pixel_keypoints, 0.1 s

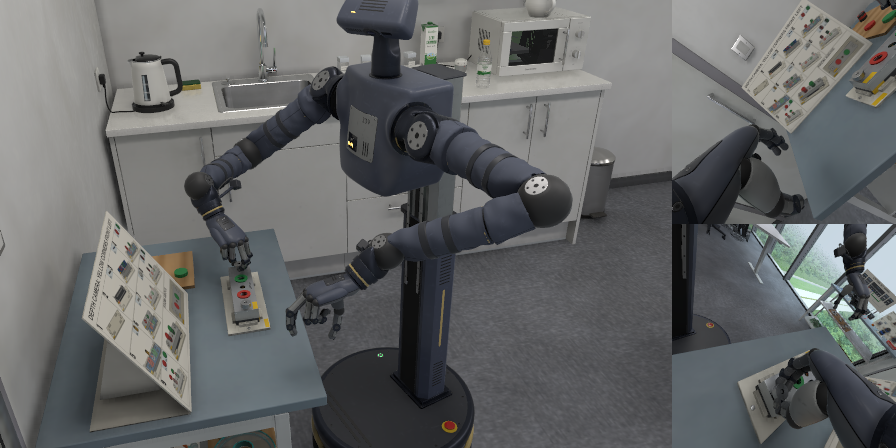R -255 102 1576, 2 88 48, 74 31 -60, 14, tips 14 34 123, 24 64 125, 7 63 125, -10 40 59, -21 40 53. L -46 216 1234, -23 95 23, 95 17 24, 66, tips 15 -6 125, 24 -87 125, 7 -87 125, -10 -40 66, -21 -39 59. Base. Camera 897, -2 -88 -48

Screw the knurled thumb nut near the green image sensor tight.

R397496500399554497404559503t505523490i498488496m499489496r500501498l500501498 L490575500498661501455653499t500500500i500501500m500500500r500500500l500500500 B500500500
